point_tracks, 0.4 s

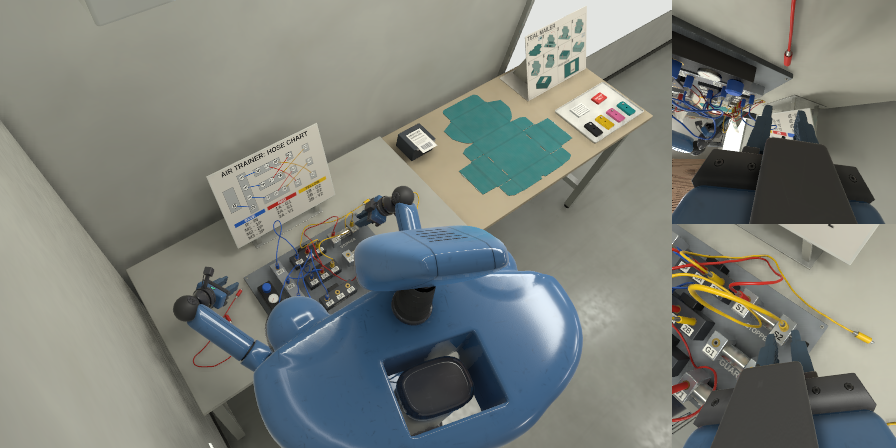R 90 -14 1778, -60 34 72, 17 -83 53, 22. L -351 198 1602, 35 -20 91, -87 -43 24, 33. Base. Camera 1586, 4 -53 -85
0: (381.4, 207.3, 1.691)
1: (358.7, 224.0, 1.767)
2: (360.3, 214.6, 1.789)
10: (207.0, 295.2, 1.493)
11: (222.0, 279.2, 1.609)
12: (235.2, 286.6, 1.596)
base: (0.000, 0.000, 0.000)

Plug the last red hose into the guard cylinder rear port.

0: (385.9, 196.6, 1.617)
1: (368.2, 214.6, 1.710)
2: (369.8, 204.2, 1.728)
10: (214.8, 297.9, 1.541)
11: (227.8, 284.9, 1.660)
12: (240.6, 292.2, 1.647)
